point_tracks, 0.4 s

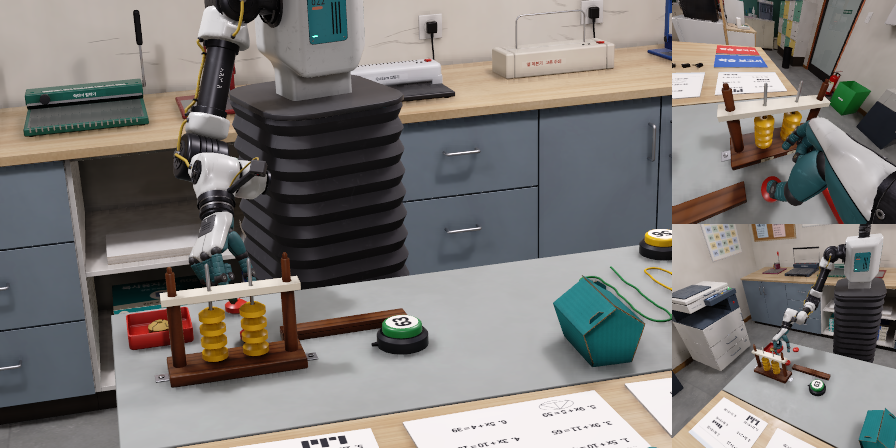R -158 110 1873, 45 89 4, -44 27 -86, 33, tips 15 13 125, 15 79 125, 6 44 74, -10 40 66, -22 39 60. Base. Camera 1590, -6 -95 -32
0: (207.6, 224.8, 1.868)
1: (248.5, 283.7, 1.896)
2: (232.3, 293.7, 1.850)
3: (0.015, 0.013, 0.125)
4: (0.015, 0.079, 0.125)
5: (0.006, 0.044, 0.074)
6: (-0.010, 0.040, 0.066)
7: (-0.022, 0.039, 0.060)
base: (0.000, 0.000, 0.000)

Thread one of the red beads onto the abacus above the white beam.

0: (212.4, 245.9, 1.905)
1: (257.0, 302.2, 1.916)
2: (236.4, 312.7, 1.876)
5: (0.007, 0.044, 0.075)
6: (-0.010, 0.040, 0.065)
7: (-0.021, 0.039, 0.060)
